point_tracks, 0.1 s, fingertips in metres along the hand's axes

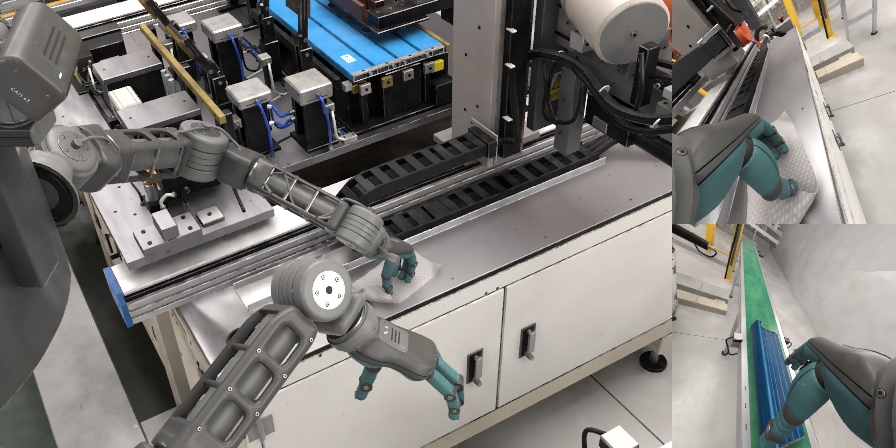R 91 219 1051, 7 78 62, 99 1 -13, 96, tips 15 -12 123, 21 106 124, 4 106 125, -13 107 122. L 129 127 1730, 3 82 57, -64 46 -62, 41, tips 15 -21 124, 21 -77 125, 4 -77 125, -13 -73 122. Base. Camera 1917, -7 -78 -62
0: (404.0, 327.6, 0.977)
1: (361.0, 391.2, 1.059)
2: (451.5, 395.0, 1.043)
3 thumb: (0.015, -0.012, 0.123)
4 index: (0.021, 0.106, 0.124)
5 middle: (0.004, 0.106, 0.125)
6 ring: (-0.013, 0.107, 0.122)
10: (396.9, 237.1, 1.661)
11: (387.5, 290.1, 1.711)
12: (404.6, 275.8, 1.748)
13 thumb: (0.015, -0.021, 0.124)
14 index: (0.021, -0.077, 0.125)
15 middle: (0.004, -0.077, 0.125)
16 ring: (-0.013, -0.073, 0.122)
base: (0.000, 0.000, 0.000)

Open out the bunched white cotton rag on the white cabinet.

0: (403.7, 327.7, 0.977)
1: (360.8, 391.3, 1.059)
2: (451.2, 395.1, 1.043)
10: (395.2, 239.5, 1.660)
11: (383.9, 293.9, 1.707)
12: (404.6, 276.4, 1.752)
13 thumb: (0.015, -0.016, 0.124)
14 index: (0.021, -0.086, 0.125)
15 middle: (0.004, -0.084, 0.125)
16 ring: (-0.013, -0.078, 0.122)
